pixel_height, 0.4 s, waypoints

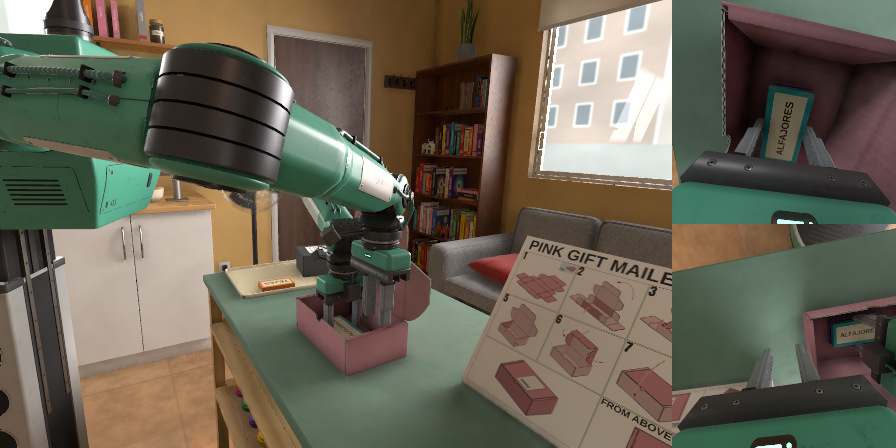R 75 291 631, -1 100 -2, -50 1 87, 34. L 19 398 791, 0 100 0, 87 0 50, 57. Base. Camera 436, 0 21 98, 100 -1 0

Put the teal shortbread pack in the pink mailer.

R376312145 L342325038500500500514 B500500500
